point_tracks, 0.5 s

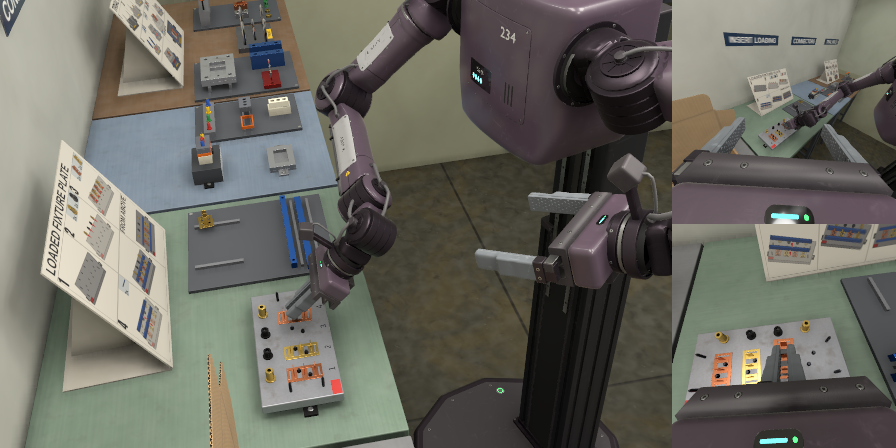R -74 149 1343, -64 65 42, -10 -60 79, 9. L 201 6 854, -72 -9 69, 62 -53 58, 110. Base. Camera 991, -7 -80 -60
0: (336.3, 264.8, 1.293)
1: (293.5, 313.1, 1.332)
2: (292.5, 301.9, 1.354)
10: (618.1, 240.4, 0.771)
11: (540.8, 199.2, 0.891)
12: (484.3, 261.1, 0.816)
base: (0.000, 0.000, 0.000)

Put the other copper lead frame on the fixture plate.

0: (338.9, 273.0, 1.303)
1: (296.6, 320.8, 1.341)
2: (295.4, 313.1, 1.357)
10: (617.7, 240.0, 0.771)
11: (540.5, 199.0, 0.891)
12: (484.1, 260.7, 0.816)
